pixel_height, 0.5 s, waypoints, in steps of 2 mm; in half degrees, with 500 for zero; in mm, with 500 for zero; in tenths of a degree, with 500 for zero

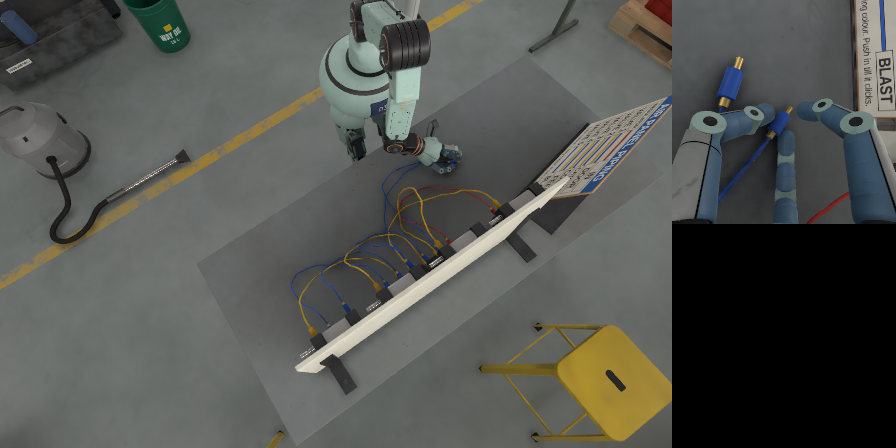R 300 1215 700, 82 58 0, 28 -40 -87, 25, tips 0 -18 145, 19 11 147, -17 13 146. Base. Camera 2083, -8 93 36, 100 8 0

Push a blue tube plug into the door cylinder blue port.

R452161428500502501475t500509498i485492494m511490495 B500500500
